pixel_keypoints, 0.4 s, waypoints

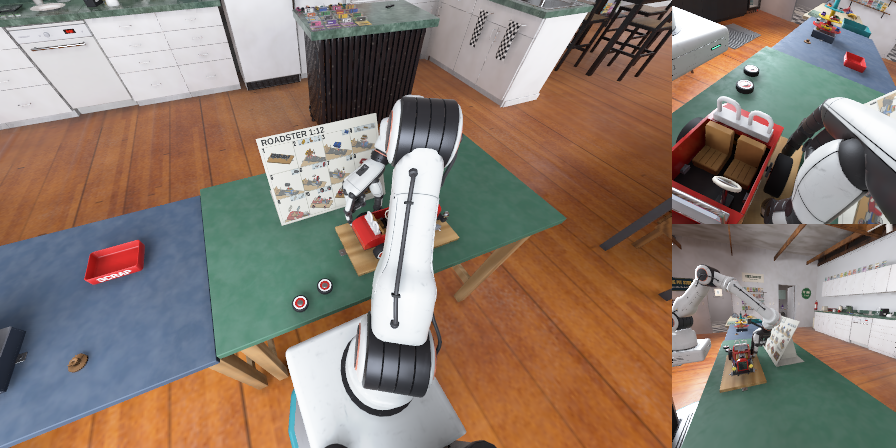R 96 -22 878, 12 81 57, -92 31 -24, 42, tips 20 24 177, 21 111 178, 9 63 92, -15 60 82, -32 59 74. Base. Camera 733, 0 -61 -79

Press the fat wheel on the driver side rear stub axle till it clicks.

R524441504535483504517492502t501499500i500500500m500499512r500496509l501497507 B500500500
